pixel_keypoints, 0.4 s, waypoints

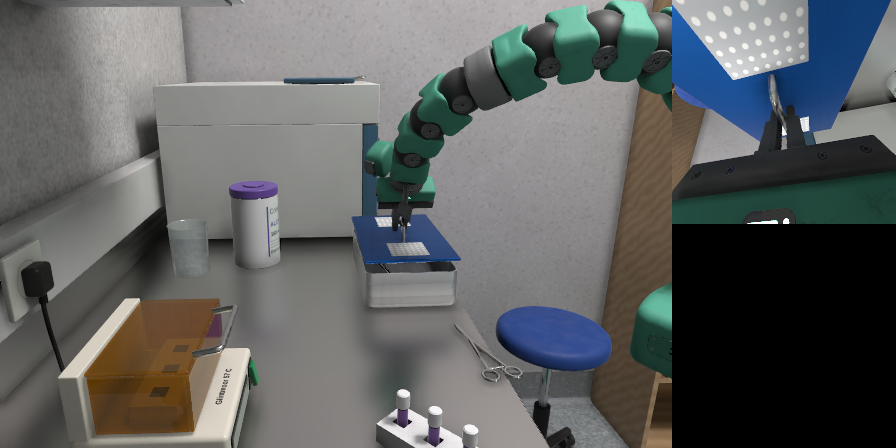R 137 1 1083, -2 66 75, -100 3 -5, 8. Camera 438, -1 -96 -29

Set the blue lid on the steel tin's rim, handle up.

R570448505567508504558508504
